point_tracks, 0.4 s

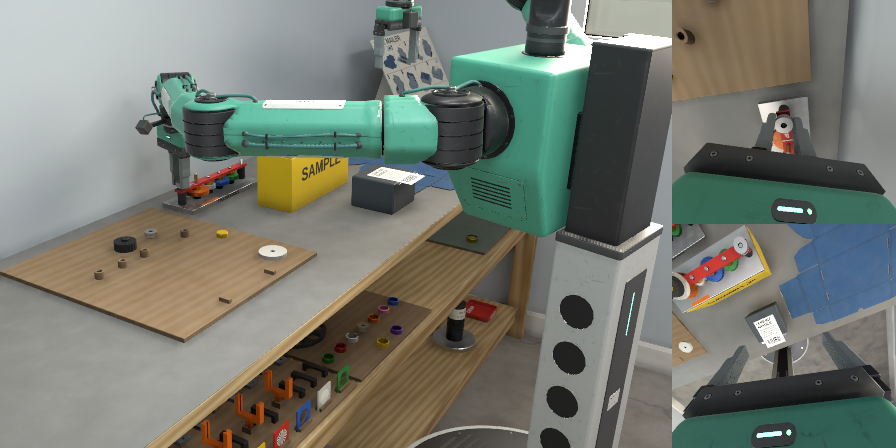R 140 -380 1765, -3 93 38, 69 -26 68, 110. L -348 -96 1709, -3 92 38, -66 -31 69, 25. Base. Camera 1496, 3 -93 -38
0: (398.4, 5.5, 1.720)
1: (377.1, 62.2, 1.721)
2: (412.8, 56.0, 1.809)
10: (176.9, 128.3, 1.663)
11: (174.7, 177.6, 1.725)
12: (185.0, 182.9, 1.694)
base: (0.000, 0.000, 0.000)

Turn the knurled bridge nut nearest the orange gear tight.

0: (398.6, 5.5, 1.720)
1: (377.2, 62.2, 1.721)
2: (413.0, 56.1, 1.809)
10: (177.1, 128.4, 1.663)
11: (181.4, 179.0, 1.718)
12: (178.4, 181.9, 1.700)
